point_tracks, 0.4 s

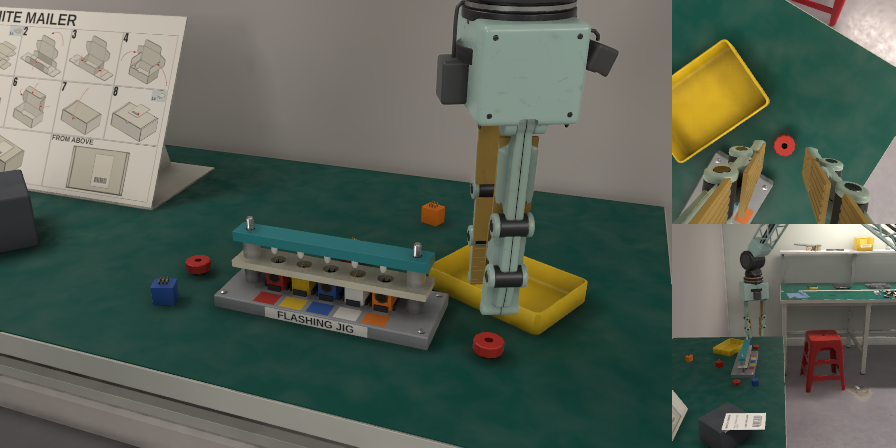R 149 48 664, 1 91 42, 2 42 -91, 45. Camera 416, -1 -91 -42
0: (504.0, 153.2, 0.613)
1: (485.2, 257.4, 0.694)
2: (500.9, 291.0, 0.635)

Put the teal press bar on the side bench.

0: (431.9, 89.4, 0.628)
1: (426.7, 199.2, 0.708)
2: (424.6, 226.2, 0.649)
